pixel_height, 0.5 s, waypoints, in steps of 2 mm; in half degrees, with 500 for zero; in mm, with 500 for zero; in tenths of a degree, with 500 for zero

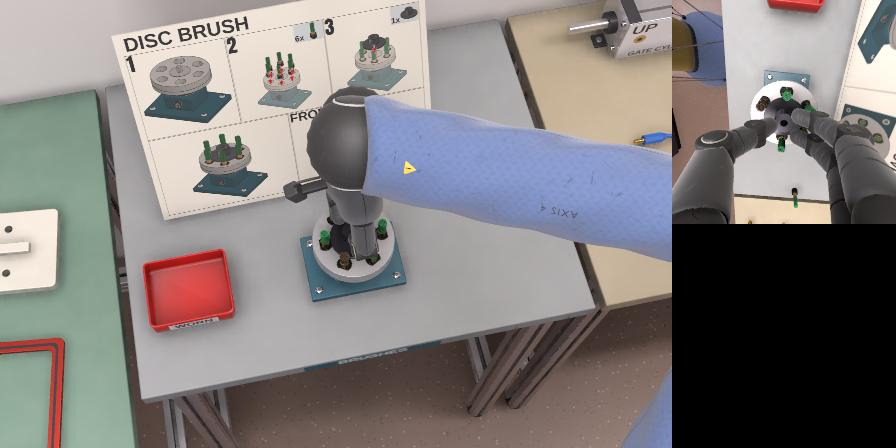R 17 1076 472, 0 100 -1, -24 1 97, 17, tips 0 -20 176, 15 19 178, -15 19 178. Base. Camera 2098, -1 92 40, 100 1 0

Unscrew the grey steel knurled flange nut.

R352223510500497500483t500507500i500493500m500492500 B500500500
